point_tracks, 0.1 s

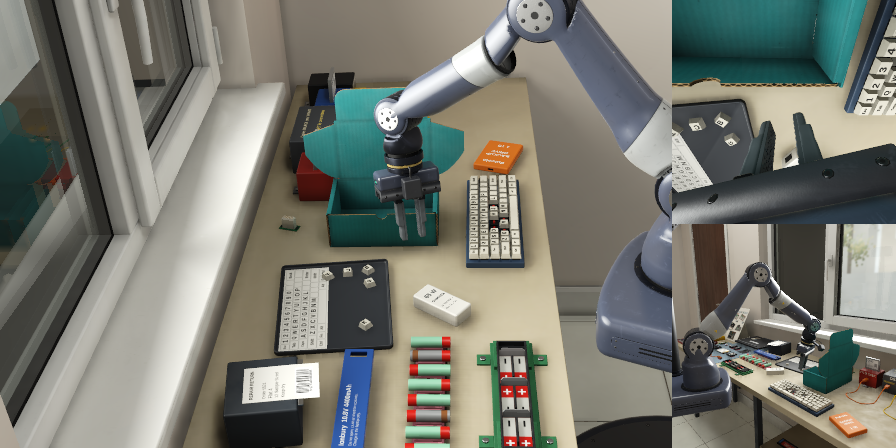R 140 13 1772, 14 93 35, 97 -19 13, 23. Base. Camera 1057, -9 -83 -54
0: (404.3, 168.1, 1.730)
1: (400.2, 232.3, 1.770)
2: (422.8, 227.8, 1.775)
base: (0.000, 0.000, 0.000)

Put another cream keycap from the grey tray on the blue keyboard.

0: (369.8, 175.4, 1.720)
1: (368.4, 240.3, 1.758)
2: (390.1, 234.2, 1.769)
